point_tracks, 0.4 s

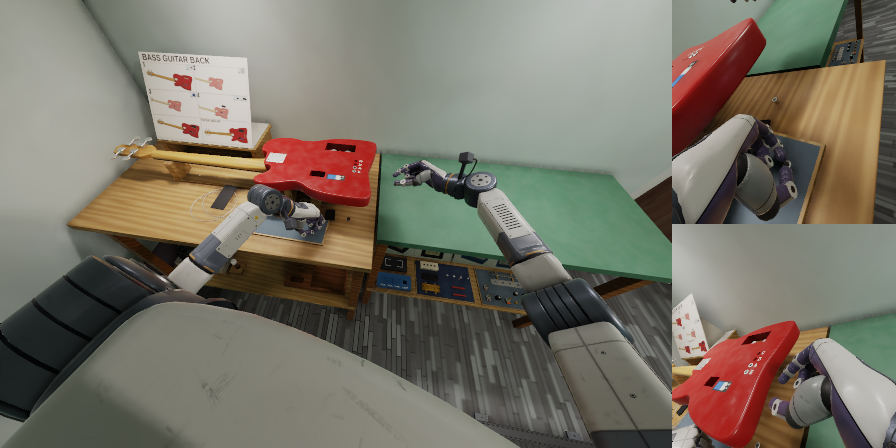R 192 -141 697, -91 19 37, 8 -80 60, 10, tips 15 29 125, 16 65 125, 6 44 74, -10 40 66, -21 39 59. L -80 28 762, 7 68 73, -82 46 -34, 1, tips 18 -34 106, 19 -56 108, 7 -44 69, -10 -40 62, -21 -40 56. Base. Head 26 53. Camera 1440, 0 -60 -80
0: (438.5, 166.7, 0.653)
1: (397.3, 180.8, 0.688)
2: (396.4, 174.3, 0.706)
3: (0.015, 0.029, 0.125)
4: (0.016, 0.065, 0.125)
5: (0.006, 0.044, 0.074)
6: (-0.010, 0.040, 0.066)
7: (-0.021, 0.039, 0.059)
10: (305.8, 205.1, 0.675)
11: (309.0, 232.6, 0.759)
12: (314.3, 229.7, 0.766)
13: (0.018, -0.034, 0.106)
14: (0.019, -0.056, 0.108)
15: (0.007, -0.044, 0.069)
16: (-0.010, -0.040, 0.062)
17: (-0.021, -0.040, 0.056)
base: (0.000, 0.000, 0.000)
head: (0.453, 0.925)

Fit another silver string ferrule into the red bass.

4: (0.015, 0.064, 0.126)
10: (304.3, 202.6, 0.654)
11: (307.9, 229.6, 0.743)
12: (313.1, 226.8, 0.749)
13: (0.018, -0.037, 0.105)
14: (0.020, -0.052, 0.106)
15: (0.007, -0.045, 0.067)
16: (-0.010, -0.041, 0.059)
17: (-0.021, -0.041, 0.054)
head: (0.451, 0.925)
